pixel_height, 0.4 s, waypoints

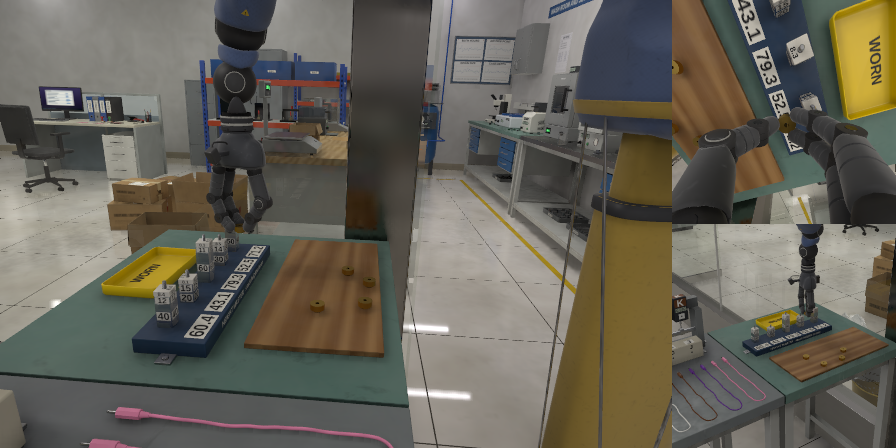R -182 254 789, 0 100 0, -89 0 46, 12, tips 0 -18 176, 15 17 178, -15 17 177. Base. Camera 373, 1 31 95, 100 -3 0

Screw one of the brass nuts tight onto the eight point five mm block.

R219218121500466501488t500511496i500490497m500491497 B500500501
